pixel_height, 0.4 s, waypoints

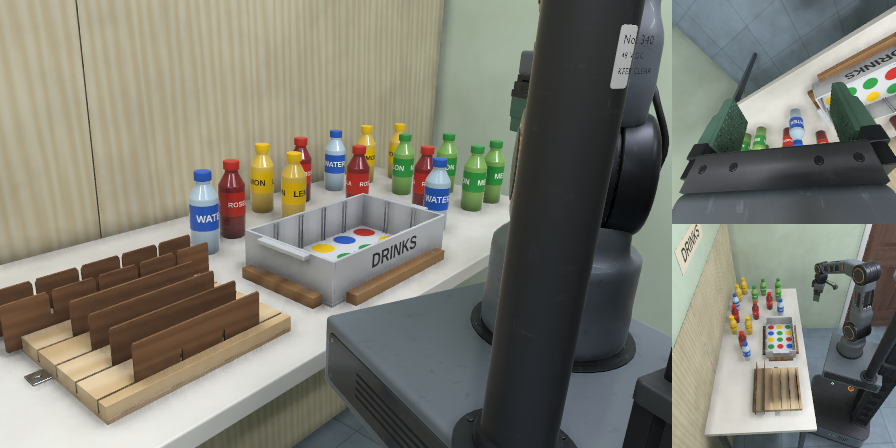R 325 131 870, 0 100 0, -90 0 -44, 92. Base. Camera 388, 1 33 94, 100 -4 0

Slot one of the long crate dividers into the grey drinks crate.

R489136237499519500442
